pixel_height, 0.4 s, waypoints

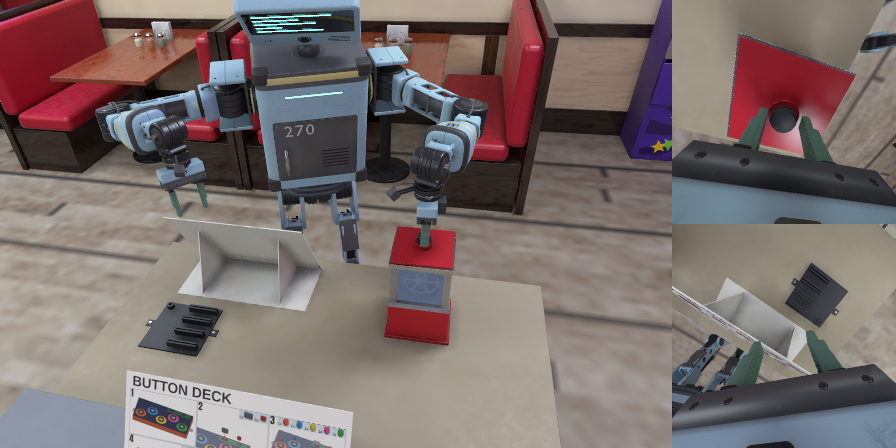R -419 726 1111, 10 99 -14, -84 1 -55, 60. L 189 774 1013, 0 100 0, 15 0 99, 45. Base. Camera 1074, -3 58 81, 100 5 0

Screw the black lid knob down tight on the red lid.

R191206348 L424235300500401500500 B500500500
